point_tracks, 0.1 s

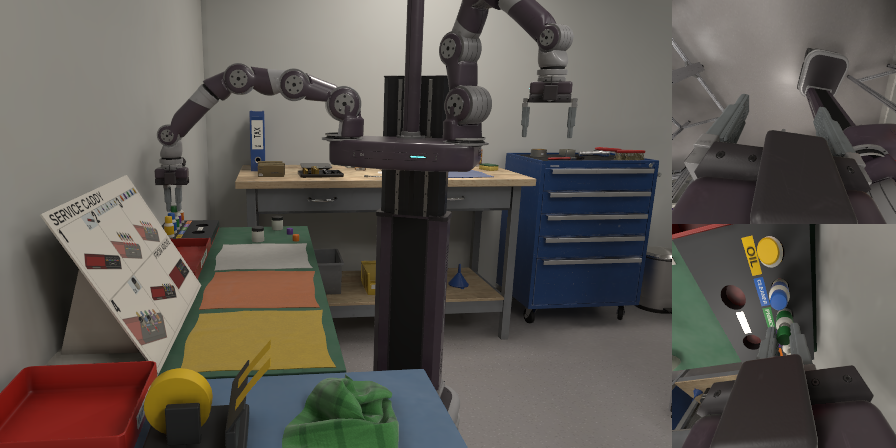R -507 -53 1695, -1 97 23, -99 2 -12, 20. L 525 -227 1348, 0 97 22, -93 -8 35, 94. Base. Camera 431, 1 -97 -22
0: (170.7, 167.8, 1.668)
1: (179.5, 206.0, 1.698)
2: (166.4, 206.2, 1.693)
10: (550.2, 81.9, 1.322)
11: (521.8, 131.2, 1.368)
12: (570.8, 132.2, 1.328)
base: (0.000, 0.000, 0.000)

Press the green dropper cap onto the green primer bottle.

0: (170.6, 169.0, 1.669)
1: (176.2, 207.2, 1.697)
2: (169.6, 207.3, 1.695)
10: (550.2, 81.9, 1.322)
11: (521.7, 131.1, 1.368)
12: (570.7, 132.2, 1.328)
